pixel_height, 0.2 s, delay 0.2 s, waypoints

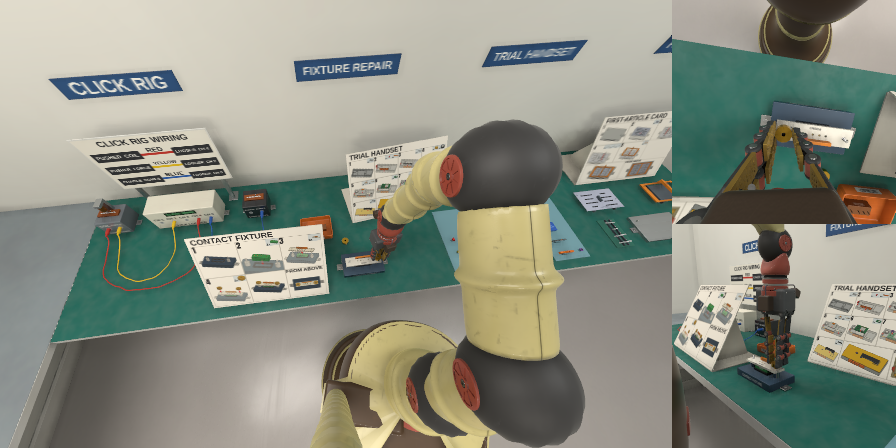R 160 861 363, -1 100 -1, -95 -1 -32, 25. Base. Camera 939, 0 87 50, 100 0 0

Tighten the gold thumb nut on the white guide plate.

R378254079500501500511 B500500500
